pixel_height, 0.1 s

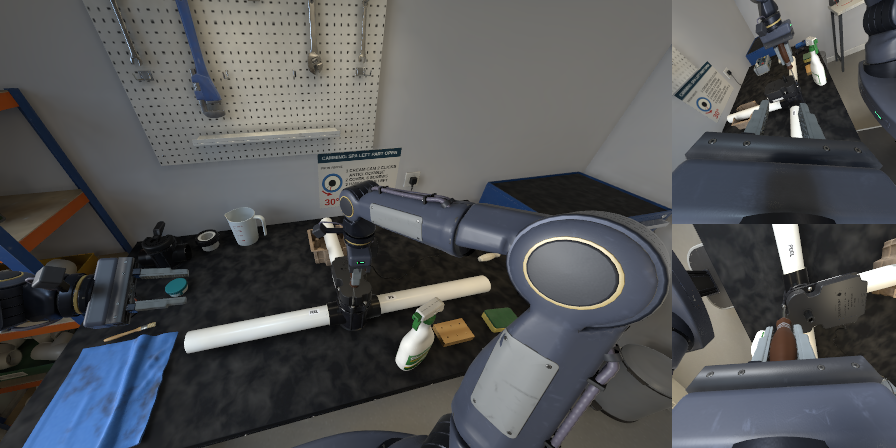R 49 464 398, -1 100 2, -4 -2 100, 27. L -301 370 288, 89 30 35, 17 48 -86, 42. Base. Camera 744, 0 60 80, 100 0 0

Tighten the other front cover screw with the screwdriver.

R355277268499502499473 L179285374500500500500
